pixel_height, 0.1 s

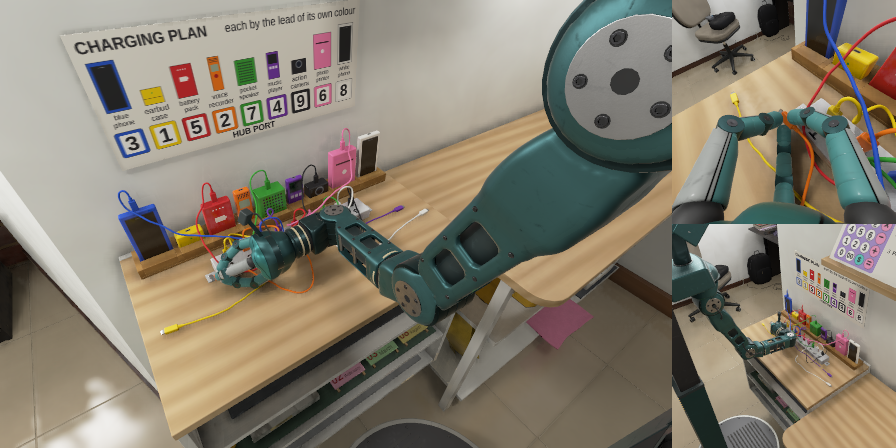R -215 547 459, -87 49 -4, 27 54 80, 9, tips 0 -10 149, 12 7 152, -12 7 152. Base. Camera 592, 1 67 74, 100 -1 0

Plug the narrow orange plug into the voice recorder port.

R223273044500500500491t500499501i494496497m506496497 B500500500
